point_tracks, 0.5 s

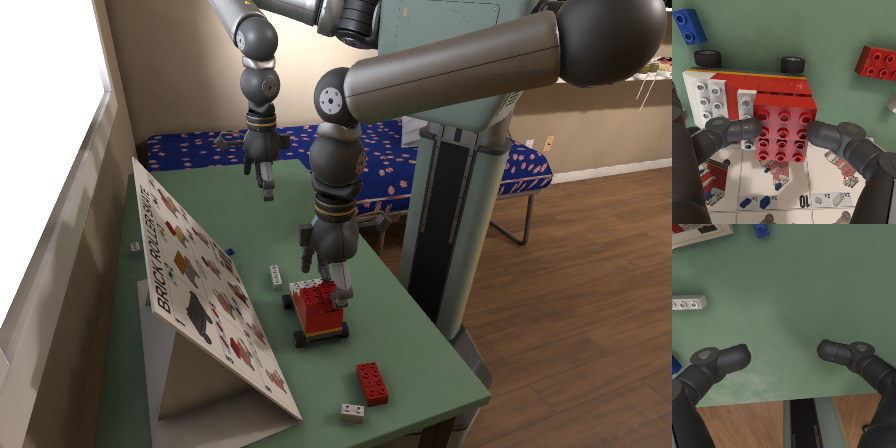R -161 -70 887, -6 86 50, -32 -49 81, 49, tips 0 -34 130, 23 102 129, 0 32 131, -23 101 130. L -9 111 659, -5 86 50, 31 49 -81, 33, tips 0 26 128, 23 -88 141, 0 -24 130, -23 -78 145. Base. Camera 530, 5 -86 -50
0: (261.3, 139.5, 0.827)
1: (265.8, 198.4, 0.859)
2: (260.4, 185.2, 0.915)
3: (0.000, -0.034, 0.130)
4: (0.023, 0.102, 0.129)
5: (0.000, 0.032, 0.131)
6: (-0.023, 0.101, 0.130)
10: (332.9, 228.0, 0.599)
11: (334.6, 300.3, 0.637)
12: (325.1, 280.4, 0.680)
13: (0.000, 0.026, 0.128)
14: (0.023, -0.088, 0.141)
15: (0.000, -0.024, 0.130)
16: (-0.023, -0.078, 0.145)
base: (0.000, 0.000, 0.000)

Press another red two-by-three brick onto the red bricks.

3: (0.000, -0.035, 0.130)
4: (0.023, 0.102, 0.130)
5: (0.000, 0.032, 0.132)
6: (-0.023, 0.102, 0.130)
10: (332.6, 231.6, 0.601)
11: (333.0, 300.4, 0.646)
12: (326.1, 286.0, 0.677)
13: (0.000, 0.015, 0.123)
14: (0.023, -0.088, 0.140)
15: (0.000, -0.008, 0.123)
